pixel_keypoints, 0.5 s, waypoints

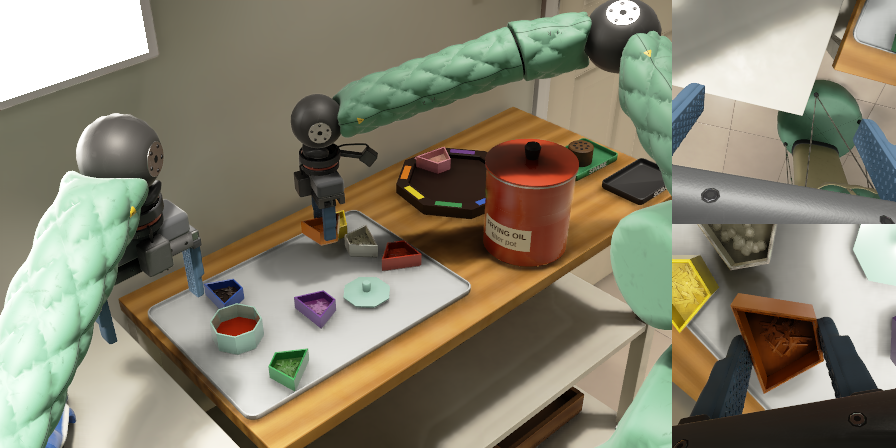R -20 1 1566, 5 82 58, 32 53 -78, 48. L -217 99 1042, 5 82 57, 75 -41 52, 110. Camera 982, -5 -82 -57

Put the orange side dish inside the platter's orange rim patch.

R547343579535418567561432582 L300499500363587500269661500
